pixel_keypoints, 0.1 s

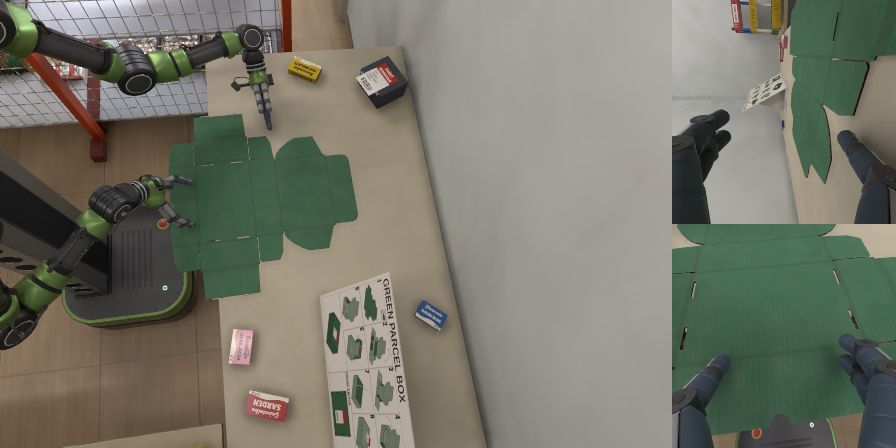R -424 -61 1318, 61 23 76, 10 92 -37, 112, tips 0 -66 145, 12 64 147, -12 64 147. L -208 -323 1378, 23 96 -18, -4 19 98, 112, tips 0 65 145, 12 -63 147, -12 -63 147. Base. Camera 2103, 8 -31 -95

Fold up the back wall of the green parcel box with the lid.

R314450517352437516351502515t500500500m500500500 L432288509439355509433325503t500501500i500500500m500500500 B500500500
